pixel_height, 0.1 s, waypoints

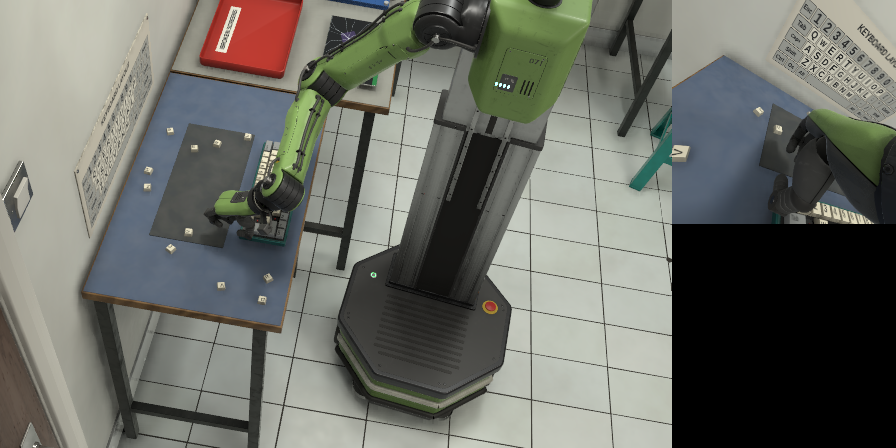R -85 1476 1104, -4 100 4, -93 -5 36, 21, tips 17 22 107, 17 72 108, 7 44 74, -10 40 66. Base. Camera 1517, 8 79 61, 99 -10 0

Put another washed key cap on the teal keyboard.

R183239034498524500499t500500499i500501501m500499499r500500500 B500500500
